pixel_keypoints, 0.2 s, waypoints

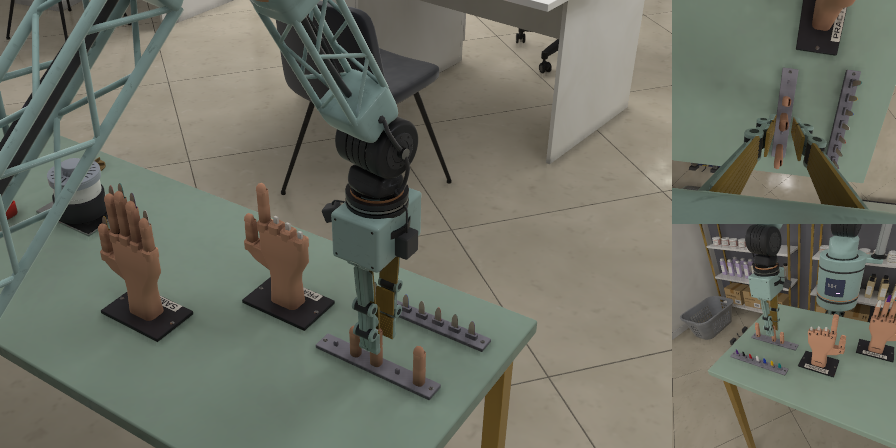R 66 166 1444, 3 83 56, 58 -47 66, 32. Camera 1869, -3 -83 -56

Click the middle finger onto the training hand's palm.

R540565500535664505546649494
